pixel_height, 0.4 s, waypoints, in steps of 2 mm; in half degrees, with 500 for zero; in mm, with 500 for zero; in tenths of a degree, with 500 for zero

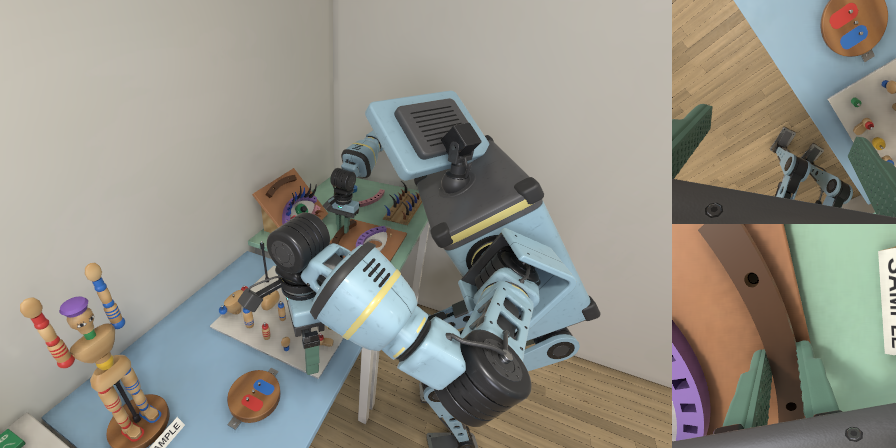R 22 714 1122, -1 100 0, -88 -1 48, 21. L -59 495 414, -1 100 0, -28 0 96, 110. Base. Camera 1492, 0 53 85, 100 1 0

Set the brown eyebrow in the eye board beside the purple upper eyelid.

R342230384500500500479 L304338498500500500500 B500500500
